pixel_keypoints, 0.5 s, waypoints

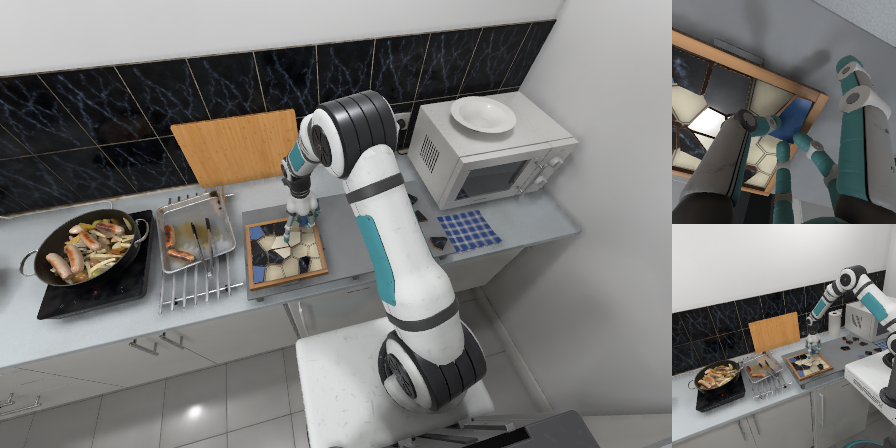R -111 -10 973, -1 59 81, 95 25 -18, 24, tips 0 -20 147, 91 -29 145, 12 17 147, -12 15 147, -89 -29 145. Base. Camera 898, 0 -59 -81

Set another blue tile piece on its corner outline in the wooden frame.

R467463503466495502474498503t500506497i501500499m496494497r504497498l498499499 B500500500
